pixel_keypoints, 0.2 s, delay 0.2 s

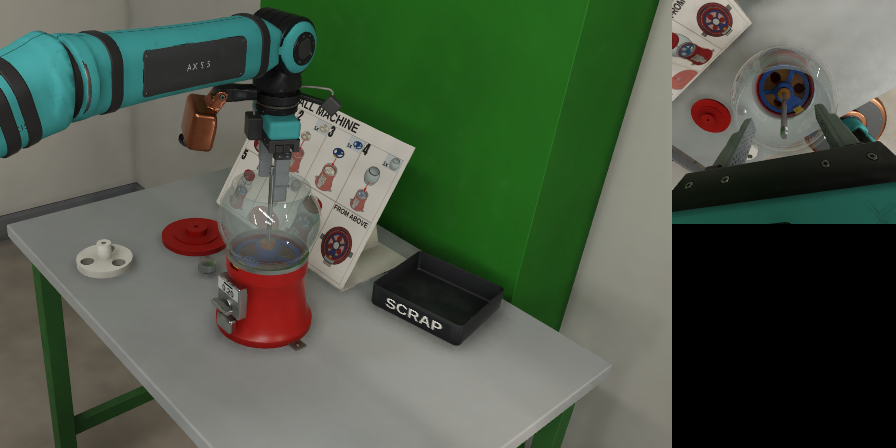R -101 -68 1153, -10 87 48, 32 49 -81, 78. Camera 776, 9 -87 -48

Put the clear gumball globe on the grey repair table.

R439339506
